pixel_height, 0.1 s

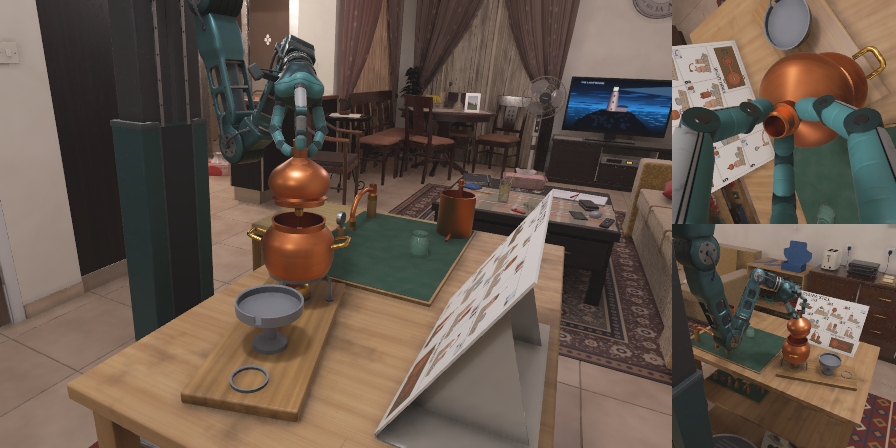R -60 137 808, 7 85 -52, -11 53 84, 22, tips 0 -20 152, 17 10 152, -16 9 152. Base. Camera 453, 1 33 94, 100 -4 0

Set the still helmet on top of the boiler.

R299153303499500500485t500517492i479488488m521488487 B500500500
